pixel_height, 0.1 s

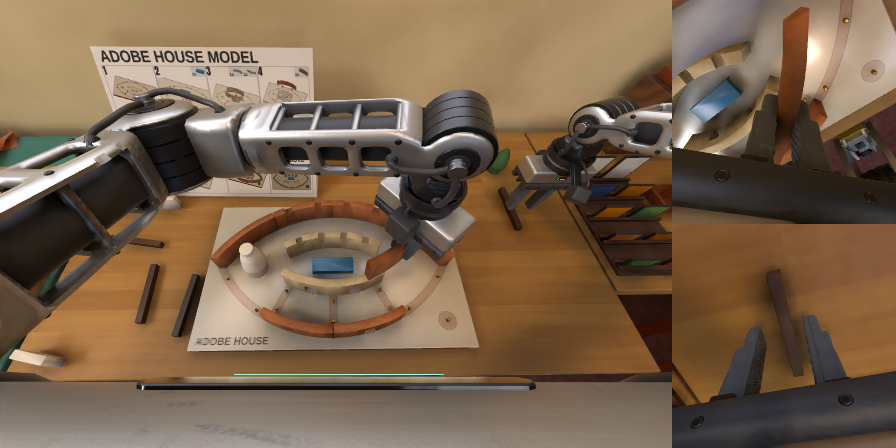R 405 469 347, 0 100 0, -100 0 -1, 34. L 105 368 189, 0 100 0, 64 0 -77, 13. Base. Head 0 58. Camera 514, 0 85 53, 100 0 0

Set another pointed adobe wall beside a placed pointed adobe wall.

R521202045 L436262136500495500487 B500500500
